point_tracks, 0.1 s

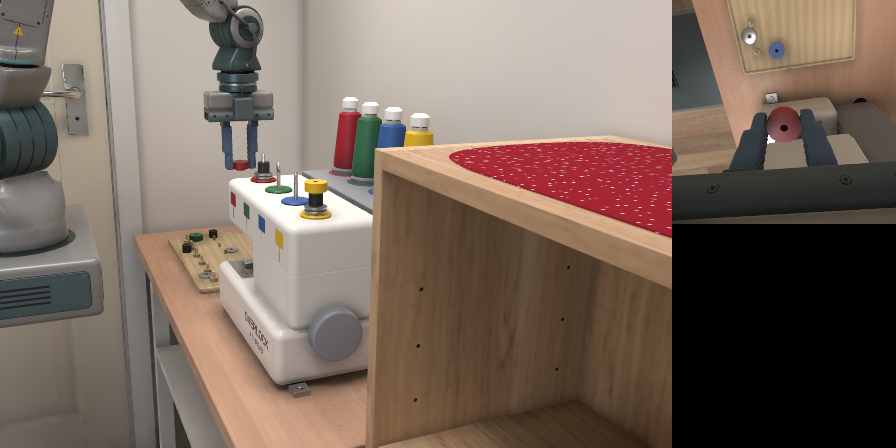R -166 -108 1188, -1 96 28, 94 -9 34, 29. Camera 1160, 2 -96 -27
0: (237.2, 90.6, 1.155)
1: (225.4, 161.5, 1.180)
2: (253.1, 159.9, 1.196)

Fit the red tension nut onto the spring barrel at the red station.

0: (248.0, 65.1, 1.099)
1: (244.9, 140.1, 1.124)
2: (254.9, 138.9, 1.138)
